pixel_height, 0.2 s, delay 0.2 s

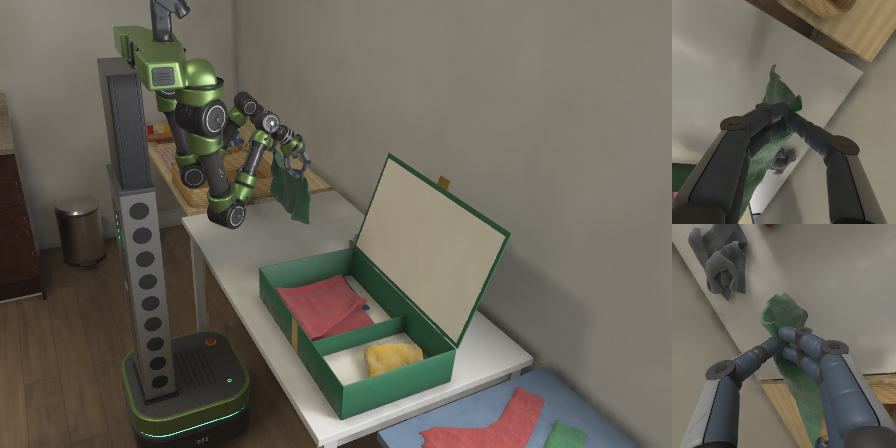R -100 873 2027, 20 98 10, -95 21 -24, 0, tips 0 -11 144, 12 2 145, -12 3 145. L -224 873 2276, 19 98 10, 67 -20 71, 0, tips 0 10 144, 12 -3 147, -12 -3 146. Base. Camera 1185, 2 47 88, 100 -5 0

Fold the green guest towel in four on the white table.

R293175304498501505500t500526485i500479488m500480488 L266150303498500504500t500472483i500524486m500521488 B500500500
